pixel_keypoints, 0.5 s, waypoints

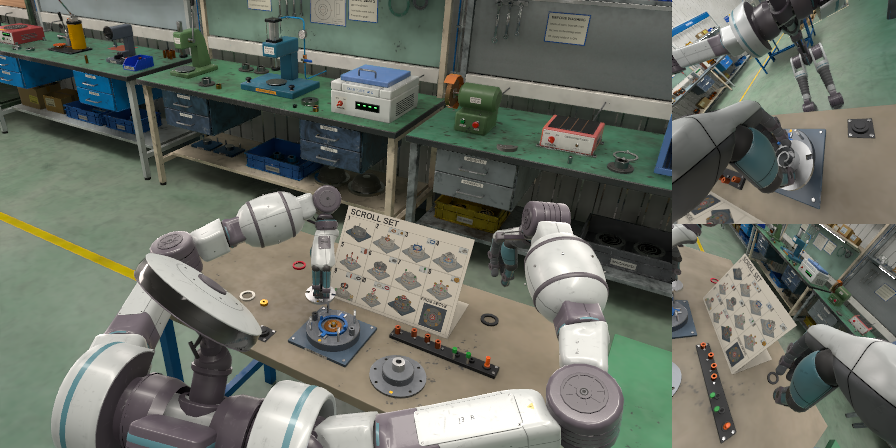R 428 130 1442, 0 87 49, -10 -49 87, 21, tips 22 37 154, 34 79 155, 9 79 155. L -43 183 1633, 0 86 51, -7 -51 86, 33, tips 21 -31 153, 34 -85 155, 9 -85 154. Base. Camera 1104, 0 -87 -50

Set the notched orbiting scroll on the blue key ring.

R671514500668582498662566502t500500500i500500500m500500500 L497561468498607466495620473t502479494i499512497m500509497 B500500500
